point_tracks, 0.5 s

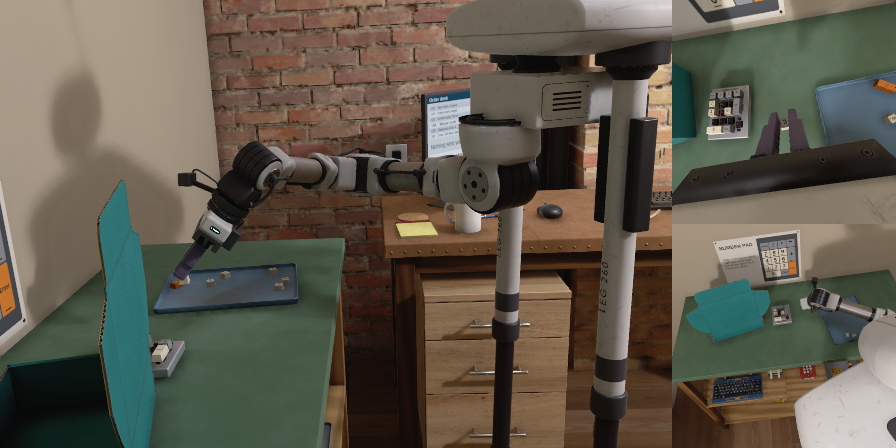R -263 79 1132, -60 79 16, -9 -27 96, 13. Base. Camera 475, -5 -96 -27
0: (221.4, 213.7, 1.112)
1: (180.5, 272.0, 1.116)
2: (183.1, 265.6, 1.148)
base: (0.000, 0.000, 0.000)

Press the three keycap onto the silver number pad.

0: (193.1, 251.7, 0.998)
1: (148.1, 311.3, 1.018)
2: (152.1, 306.2, 1.037)
